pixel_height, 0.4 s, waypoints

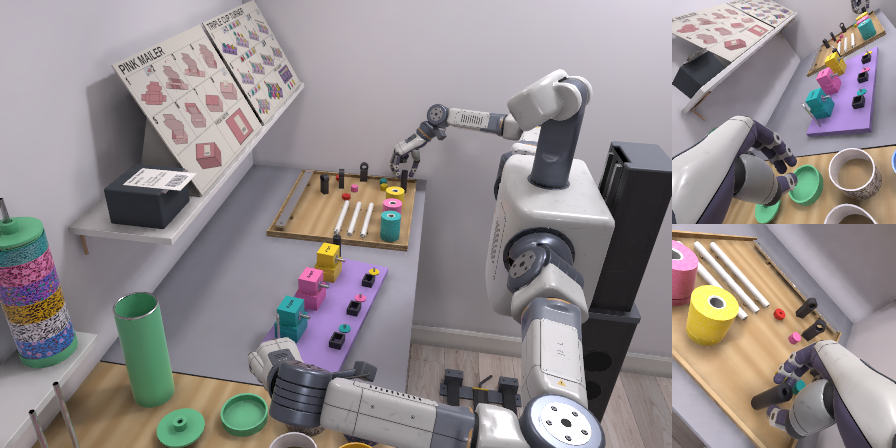R 243 783 1700, 0 100 0, -100 0 -8, 26, tips 16 26 124, 24 67 126, 7 67 125, -10 40 66, -21 39 59. L -79 689 662, -11 94 32, 31 34 -89, 5, tips 15 -37 124, 24 -57 125, 6 -56 126, -10 -40 66, -22 -39 60. Base. Camera 861, 1 50 87, 100 -1 0

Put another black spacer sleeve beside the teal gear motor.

R404173078500500500486t499506500i499490500m500492500r500500500l501500500 Lt500500500i500500500m500500500r500500500l500500500 B500500500
